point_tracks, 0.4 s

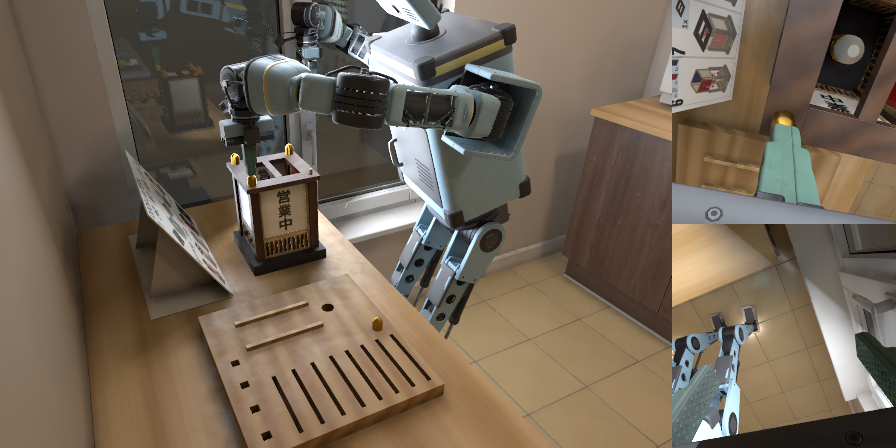R -88 -446 1628, 1 87 49, -31 -46 83, 110. L -199 -128 1195, 1 87 49, 90 -23 38, 0. Base. Camera 757, -1 -87 -49
0: (306.0, 44.2, 1.569)
1: (313.1, 88.4, 1.574)
2: (302.4, 78.8, 1.682)
10: (245.0, 118.8, 1.136)
11: (254.0, 167.7, 1.199)
12: (245.8, 169.3, 1.191)
base: (0.000, 0.000, 0.000)

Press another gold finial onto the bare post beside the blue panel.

0: (306.0, 44.2, 1.569)
1: (313.0, 88.4, 1.574)
2: (302.4, 78.8, 1.682)
10: (246.1, 111.7, 1.125)
11: (263.3, 159.9, 1.196)
12: (238.5, 164.6, 1.173)
